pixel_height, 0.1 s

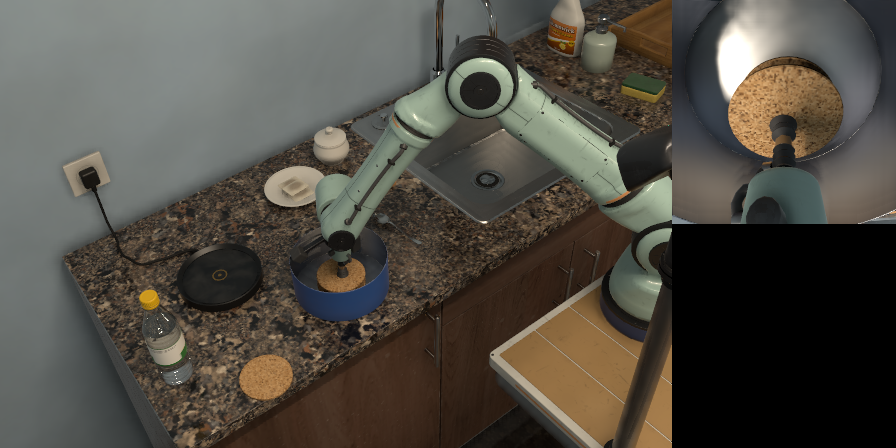R -81 1075 1031, -3 100 1, -68 -3 74, 0. Camera 1108, -6 67 74, 100 9 0

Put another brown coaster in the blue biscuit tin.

R342278017500500500500
